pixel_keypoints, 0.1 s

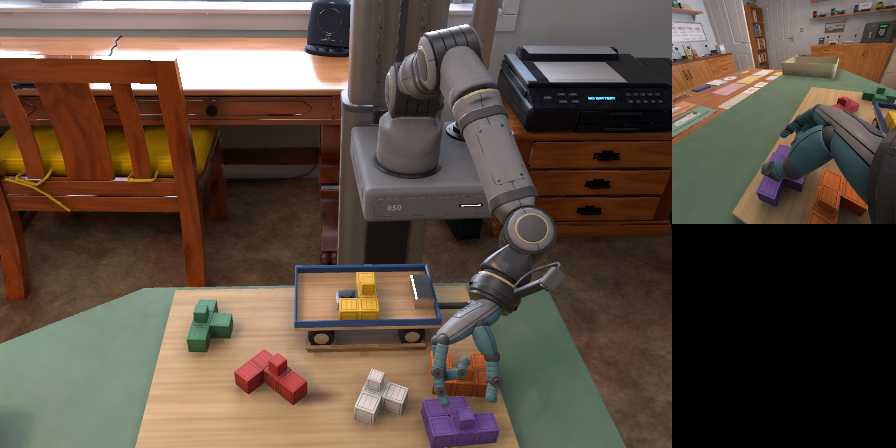R 156 202 711, 7 98 -21, -99 5 -11, 28, tips 12 11 105, 13 67 106, 5 36 62. Camera 1519, 2 -81 -58

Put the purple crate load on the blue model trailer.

R618605500648754499613758500t500500500i500500500m500500500
